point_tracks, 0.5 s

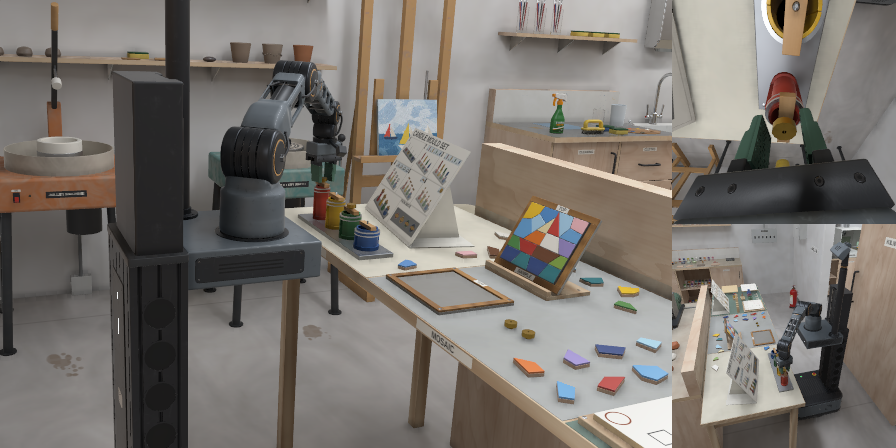R -38 -137 2147, -5 96 26, -77 13 -63, 36. Base. Camera 1426, 5 -96 -27
0: (324.0, 135.2, 2.116)
1: (329.5, 175.2, 2.165)
2: (314.5, 176.9, 2.129)
base: (0.000, 0.000, 0.000)

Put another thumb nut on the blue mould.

0: (326.4, 129.6, 2.101)
1: (331.6, 170.1, 2.150)
2: (316.7, 171.7, 2.114)
